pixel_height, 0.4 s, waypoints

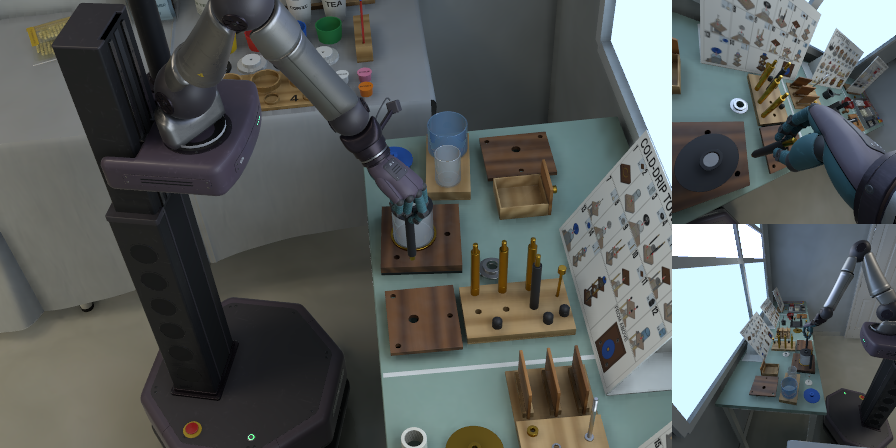R 11 1298 1273, 0 100 0, 78 0 -63, 11, tips 15 34 125, 24 59 125, 6 61 125, -10 42 58, -22 41 52. Base. Camera 1490, -7 72 69, 99 10 0

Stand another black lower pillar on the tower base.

R392206177500496501489t500508498i499497499m500496498r500500500l500500500
